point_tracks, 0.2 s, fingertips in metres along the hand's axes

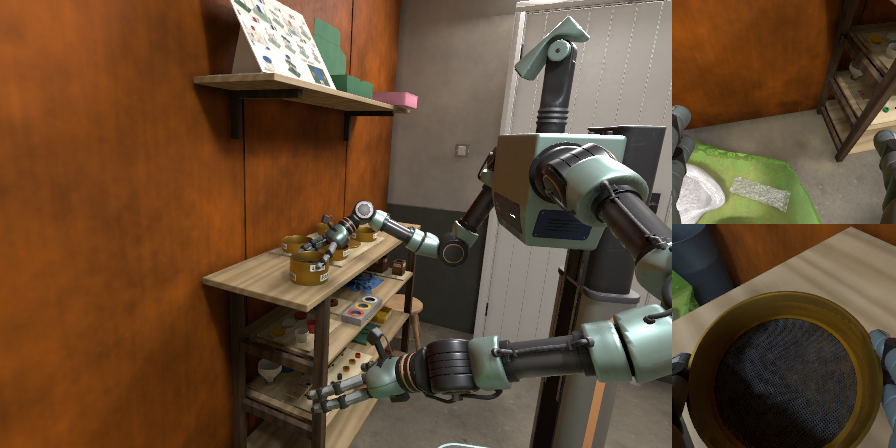R -82 111 1214, -73 64 -25, -46 -19 87, 122, tips 0 -73 146, 12 66 148, -12 67 148. L 15 299 716, -68 37 64, 64 -12 76, 126, tips 0 75 145, 12 -74 147, -12 -74 147. Base. Camera 449, 4 -97 -22
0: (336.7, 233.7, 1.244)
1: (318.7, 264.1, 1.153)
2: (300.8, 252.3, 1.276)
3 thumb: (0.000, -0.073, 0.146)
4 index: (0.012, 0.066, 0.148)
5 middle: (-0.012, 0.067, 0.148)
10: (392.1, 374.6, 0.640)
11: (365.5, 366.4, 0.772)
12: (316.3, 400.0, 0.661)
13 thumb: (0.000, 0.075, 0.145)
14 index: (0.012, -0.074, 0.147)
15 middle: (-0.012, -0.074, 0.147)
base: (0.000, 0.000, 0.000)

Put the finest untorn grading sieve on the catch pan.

0: (336.9, 233.5, 1.243)
1: (318.6, 263.9, 1.151)
2: (301.1, 252.0, 1.276)
3 thumb: (0.000, -0.074, 0.146)
4 index: (0.012, 0.067, 0.148)
5 middle: (-0.012, 0.068, 0.147)
10: (392.2, 374.6, 0.640)
11: (365.5, 366.5, 0.772)
12: (316.4, 400.0, 0.661)
